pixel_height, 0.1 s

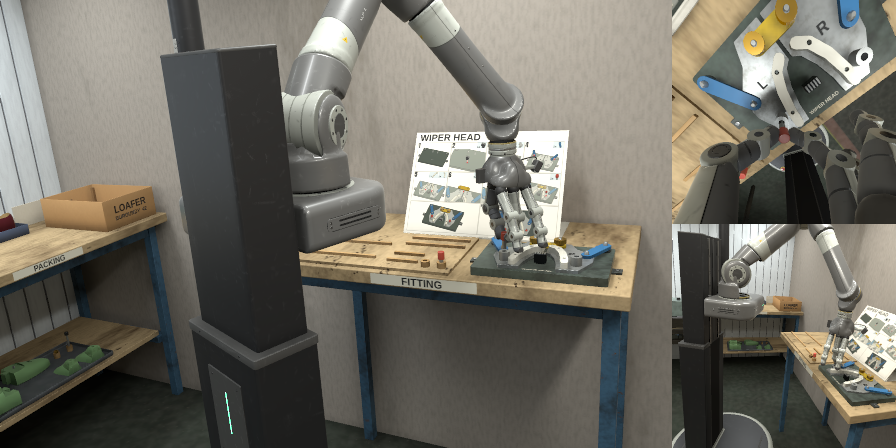R 344 427 1327, 1 100 -3, 32 -3 -95, 8, tips 0 -17 175, 30 95 176, 0 14 178, -30 95 176. Base. Camera 523, -2 27 96, 100 9 0

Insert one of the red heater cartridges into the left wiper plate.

R504231095499499499492t500529483i500500500m500453469r500500500 B500500500
